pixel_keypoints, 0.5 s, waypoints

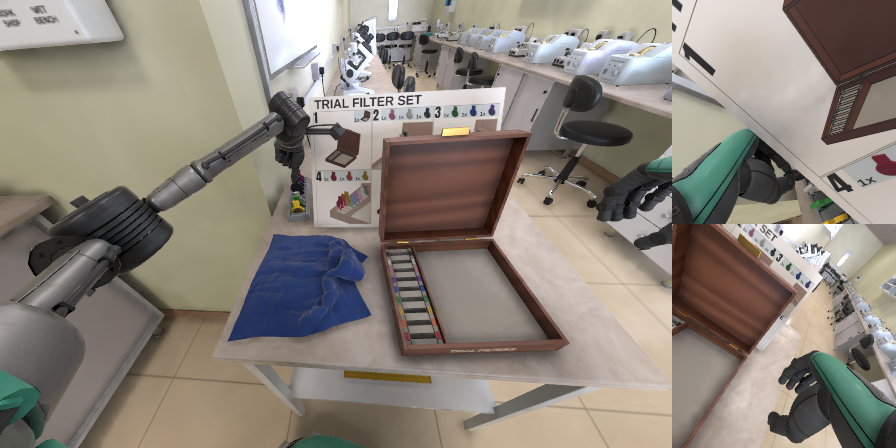R 418 3 321, 6 73 68, 4 -68 73, 40, tips 15 19 124, 21 74 125, 4 74 125, -12 75 122, -28 77 109. L -119 -135 639, -17 75 64, 11 66 -74, 0, tips 15 -38 124, 16 -54 126, 6 -44 70, -10 -41 62, -21 -40 56. Base. Head 17 31. Camera 424, -6 -74 -67

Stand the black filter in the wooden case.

R870381499811527494770481504t500500500i500500500m500500500r500500500l500500500 L470362335465438355466432359t501497499i501504500m500500500r500500500l500500500 B500500500 E500500
